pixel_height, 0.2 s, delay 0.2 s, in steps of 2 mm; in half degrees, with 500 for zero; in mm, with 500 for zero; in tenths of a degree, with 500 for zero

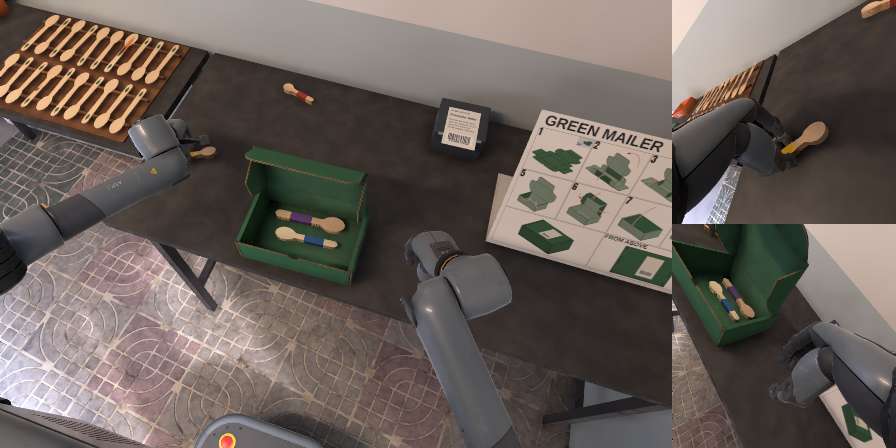R 154 743 301, 0 100 0, -18 0 98, 30, tips 16 23 124, 26 70 125, 6 70 125, -15 70 121. L -356 862 653, 0 100 1, 24 0 -97, 10, tips 17 -31 124, 24 -57 125, 6 -57 125, -13 -57 121. Base. Camera 1659, 0 88 47, 100 0 0

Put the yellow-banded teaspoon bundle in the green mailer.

R418270458500500500501t501499500i500500500m500500500r500500500 L186151402500500500490t504465485i499518492m500509496r500506498 B500500500
